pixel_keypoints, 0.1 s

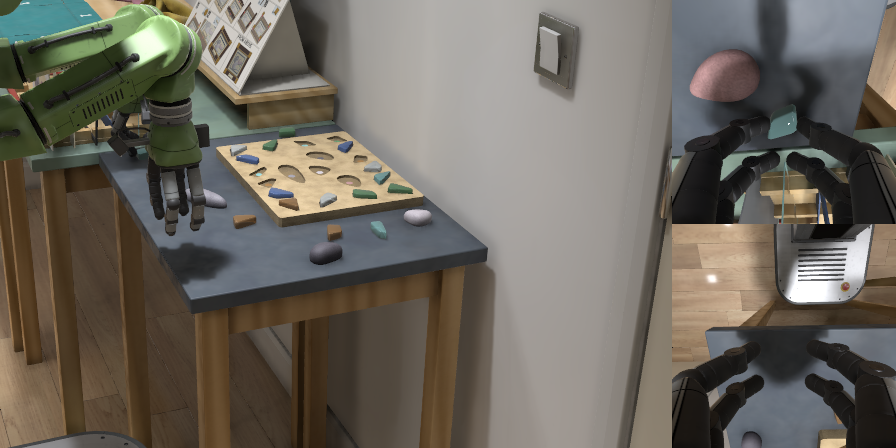R -232 -11 1637, -1 91 42, -40 -39 83, 41, tips 18 -29 146, 18 29 146, -18 28 146, -18 -28 146. L -356 -149 2057, -11 71 69, -97 8 -23, 22, tips 18 18 147, 18 -20 146, -18 -11 144, -18 10 144. Base. Camera 757, 2 -91 -42

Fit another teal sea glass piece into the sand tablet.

R337372500347498501336476499t500500500i500501500m500500500r500500500 L306295499299374500314372498t500494499i500509497m500500500r500500501 B500500500
